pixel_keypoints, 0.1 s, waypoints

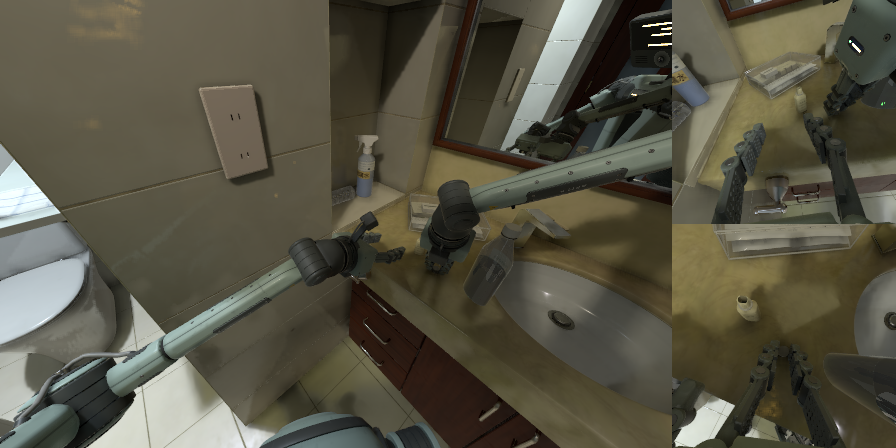R 244 101 541, 24 53 81, 82 34 -47, 15. L 122 51 541, 67 -4 74, 68 43 -59, 58. Camera 1117, 0 -81 -59

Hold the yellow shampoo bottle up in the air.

R616496446597533456610539465 L525541506568544504541520504
